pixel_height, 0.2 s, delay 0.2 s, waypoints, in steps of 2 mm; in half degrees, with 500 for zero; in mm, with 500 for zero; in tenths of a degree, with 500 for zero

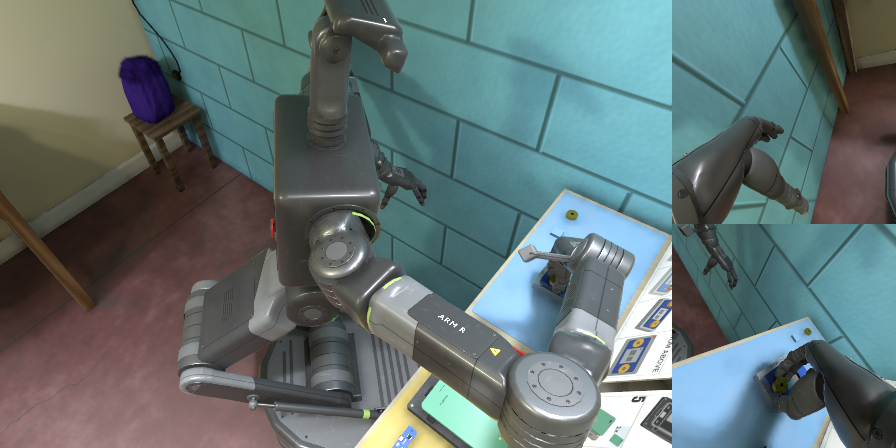R 362 842 562, 0 100 -1, 24 1 97, 21, tips 15 26 124, 24 61 126, 6 63 125, -10 40 66, -21 39 59. L 103 1077 1009, 0 100 0, -100 0 -9, 96, tips 15 12 123, 21 -106 124, 4 -106 125, -13 -107 122, -28 -104 102. Base. Camera 1688, -7 75 66, 100 9 0

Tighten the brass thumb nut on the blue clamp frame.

R555277423499558500479t503529490i498487495m499488494r500500497l500500498 L402202305500500500500 B501500500
